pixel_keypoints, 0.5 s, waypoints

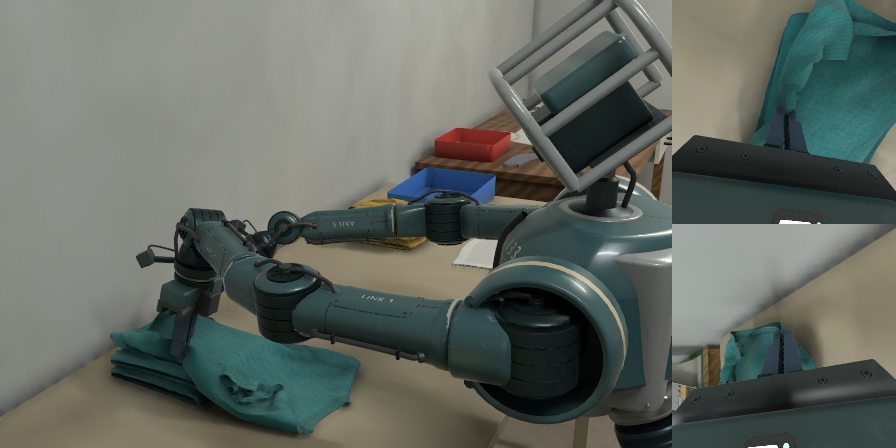R -253 141 1570, -77 64 4, 32 33 89, 3. L -253 200 1362, -23 92 30, 41 -19 89, 4. Base. Camera 676, 0 -95 -30

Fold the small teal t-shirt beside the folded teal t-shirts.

R413549500363609502366612499 L362582507350680502343685506
